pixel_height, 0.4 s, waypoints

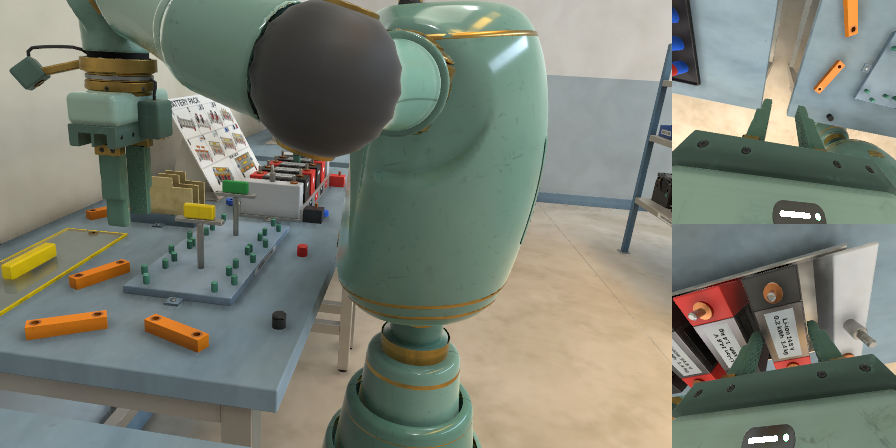R -96 301 1594, 0 100 0, 15 0 99, 63. L -208 162 529, 0 100 1, 14 -1 99, 34. Base. Camera 397, 2 30 95, 100 -5 0

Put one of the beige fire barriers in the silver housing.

R299155104500500500500 L129207234
